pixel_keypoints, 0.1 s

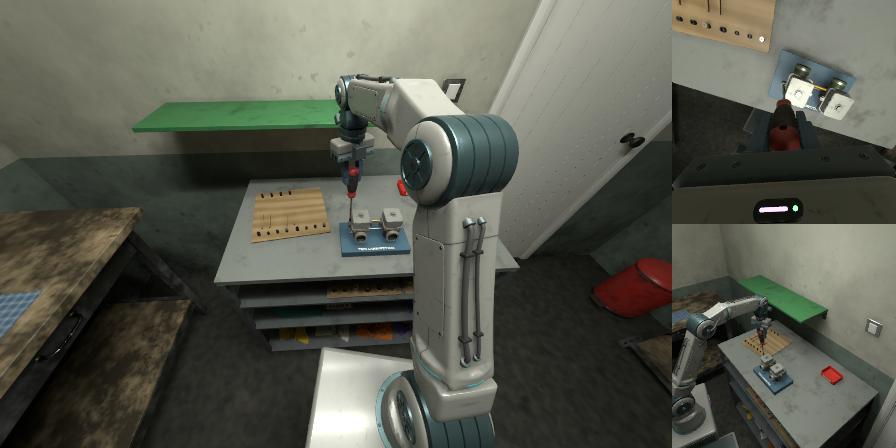R 47 -135 664, 3 73 68, 88 -33 33, 31. Camera 673, 0 -69 -72

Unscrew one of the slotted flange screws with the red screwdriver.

R515371504508433507520427502
